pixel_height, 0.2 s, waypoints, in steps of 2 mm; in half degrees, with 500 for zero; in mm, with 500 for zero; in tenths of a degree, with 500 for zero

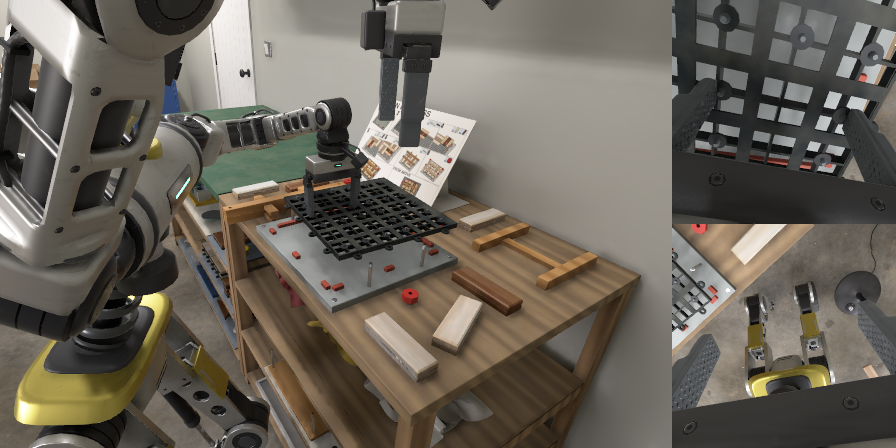R 73 106 462, 0 100 0, 8 0 -100, 110. L -1 383 821, 1 100 2, -89 2 -46, 101. Base. Camera 1364, 1 46 89, 100 -2 0

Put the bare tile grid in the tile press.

R396121629500500500500 L332205491500500500489 B500500540
